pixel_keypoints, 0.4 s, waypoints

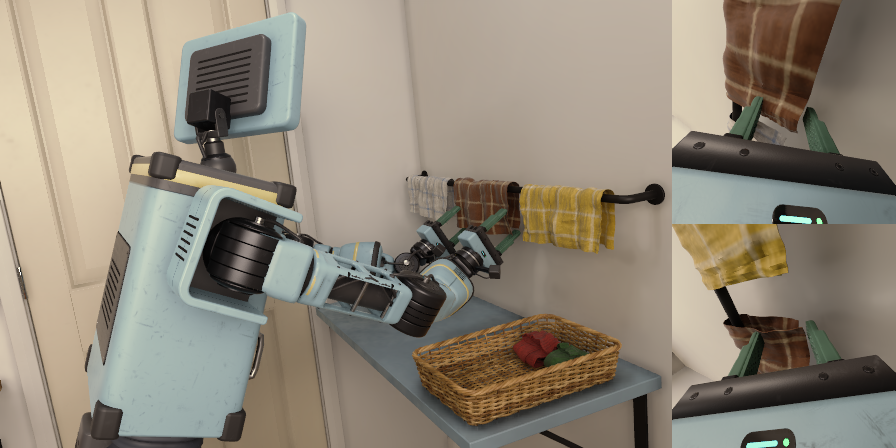R 418 0 1308, 75 -64 19, 57 76 31, 57. L 346 -14 1490, 75 -64 18, 57 76 32, 55. Base. Camera 1352, -13 -98 -17

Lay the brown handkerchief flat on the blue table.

R634547499663485502674512497 L591534500627503498617481501 B500500500
